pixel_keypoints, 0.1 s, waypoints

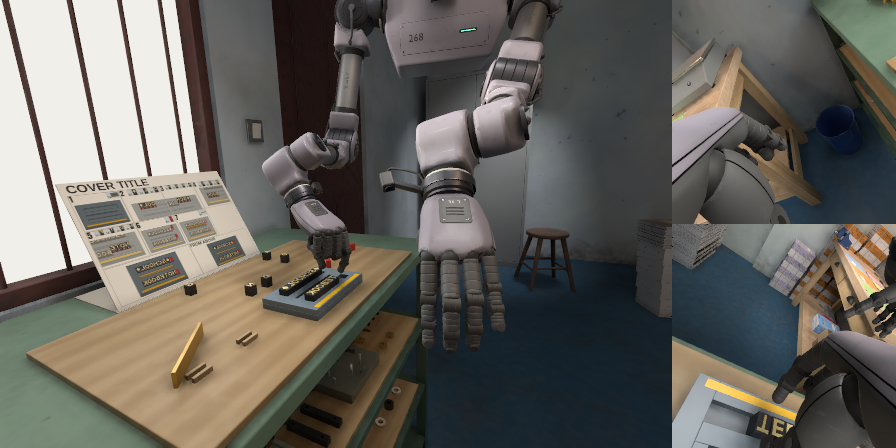R -12 84 651, 5 98 21, 74 10 -67, 17, tips 15 24 124, 22 68 125, 5 44 67, -12 42 59, -27 39 54. L 121 103 381, 5 98 21, 24 -22 95, 96, tips 15 12 123, 26 -105 124, 5 -106 125, -16 -106 122, -40 -102 103. Base. Camera 292, -5 -98 -21

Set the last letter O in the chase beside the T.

R460451654459525649471529648t500499500i499501500m500499506r500498507l500499505 L600480501 B500500500
